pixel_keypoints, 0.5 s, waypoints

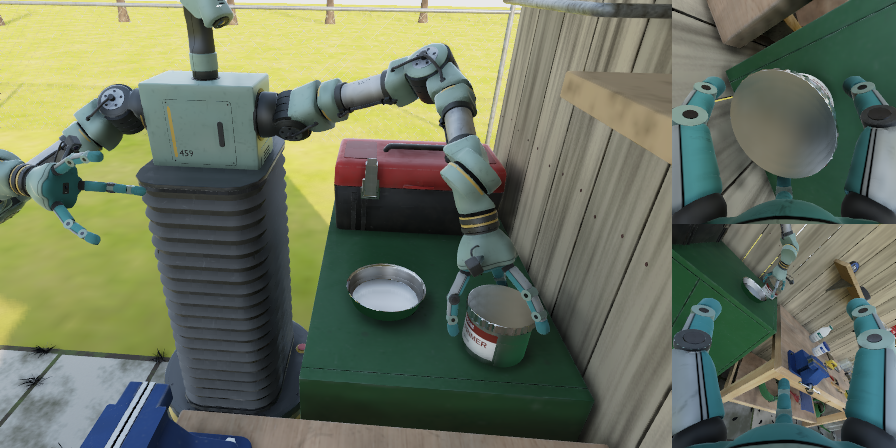R -403 -51 773, 97 18 -15, -18 18 -97, 142, tips 0 -82 147, 71 41 147, -71 41 147. L 271 155 720, 24 97 10, -97 24 2, 139, tips 0 78 147, 67 -39 147, -67 -39 147. Camera 543, 1 -88 -48

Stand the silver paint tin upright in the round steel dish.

R218441501302448493246468511t500510503i487493504m513493504 L646537501620655501703625501t500488500i490506500m510506500
